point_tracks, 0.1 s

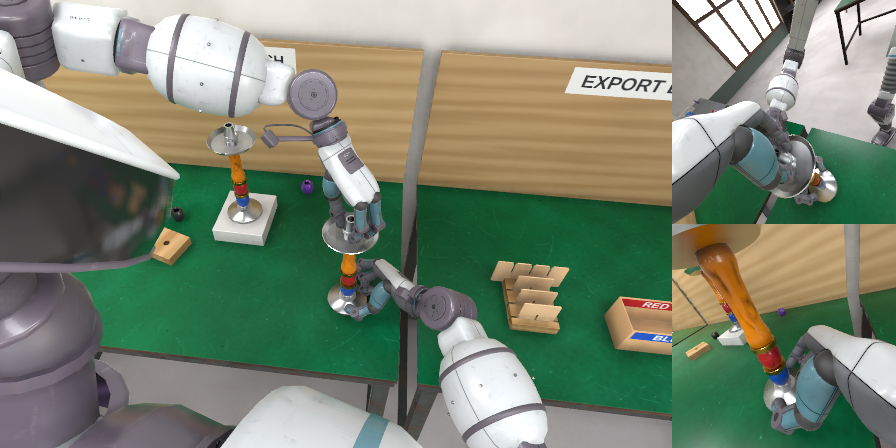R 29 160 1011, -78 41 47, 3 -73 68, 37, tips 22 19 142, 22 98 144, 9 54 93. L 26 4 846, 0 68 73, -72 -51 47, 22, tips 22 -37 153, 34 -78 155, 9 -80 154. Base. Camera 865, 1 -69 -73
0: (392.0, 274.2, 0.954)
1: (347.8, 303.9, 0.991)
2: (348.0, 282.8, 1.030)
3: (0.022, 0.019, 0.142)
4: (0.022, 0.098, 0.144)
5: (0.009, 0.054, 0.093)
10: (350.6, 177.4, 0.758)
11: (340.9, 219.4, 0.856)
12: (357.0, 230.6, 0.836)
13: (0.022, -0.037, 0.153)
14: (0.034, -0.078, 0.155)
15: (0.009, -0.080, 0.154)
base: (0.000, 0.000, 0.000)

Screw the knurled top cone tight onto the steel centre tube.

0: (391.3, 276.7, 0.960)
1: (347.5, 306.2, 0.997)
2: (347.6, 286.0, 1.036)
3: (0.018, 0.020, 0.142)
4: (0.020, 0.096, 0.145)
5: (0.009, 0.054, 0.092)
10: (351.6, 177.0, 0.762)
11: (346.7, 219.9, 0.858)
12: (351.9, 229.7, 0.841)
13: (0.021, -0.043, 0.152)
14: (0.033, -0.074, 0.154)
15: (0.009, -0.077, 0.153)
